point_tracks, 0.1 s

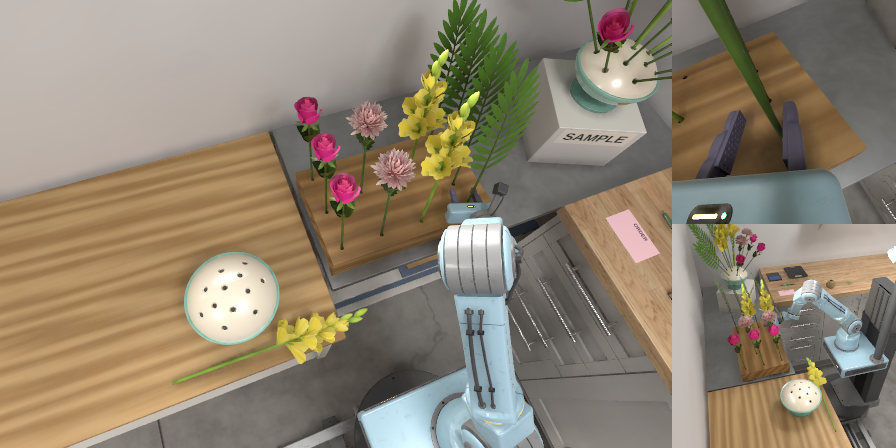R 340 -78 1009, -4 -73 68, 100 -3 3, 41. Base. Camera 1793, 7 -39 -92
0: (484.5, 227.4, 0.928)
1: (458.4, 192.3, 1.008)
2: (482.6, 191.6, 1.010)
base: (0.000, 0.000, 0.000)

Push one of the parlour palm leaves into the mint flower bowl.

0: (483.4, 227.0, 0.930)
1: (457.4, 191.9, 1.010)
2: (481.6, 191.3, 1.012)
